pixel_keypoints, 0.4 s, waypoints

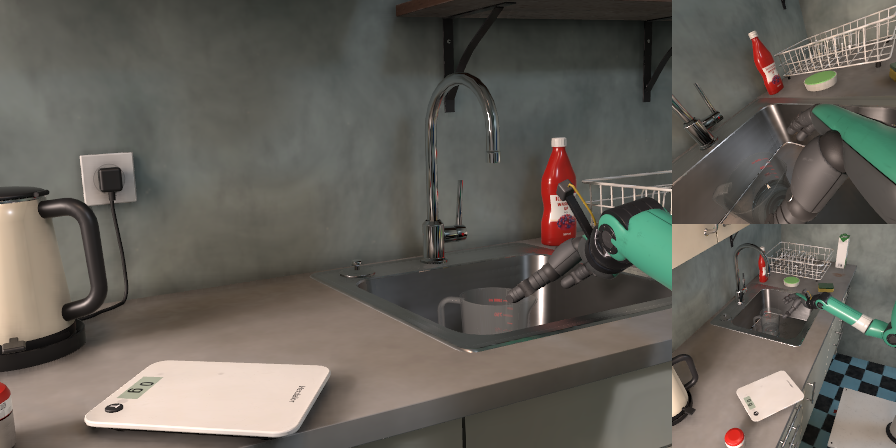R 334 99 1138, -54 55 64, 69 -15 71, 119, tips 22 -24 147, 30 139 148, 6 139 149. Camera 1213, -5 -99 -16

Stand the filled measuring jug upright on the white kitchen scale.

R755534504677606503718579503t500495495i500505496m500506496
